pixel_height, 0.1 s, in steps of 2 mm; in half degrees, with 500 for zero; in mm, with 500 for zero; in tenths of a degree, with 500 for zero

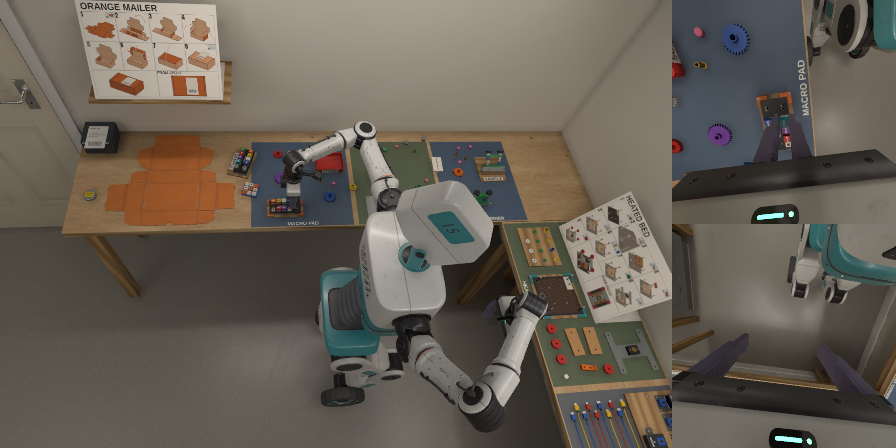R 608 1329 422, 0 100 0, -9 0 100, 128. L -21 1520 988, 0 100 0, 8 0 -100, 17. Base. Camera 2394, 8 86 51, 100 -10 0

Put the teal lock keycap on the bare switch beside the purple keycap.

R491335532 L290204429500500500483 B500500500
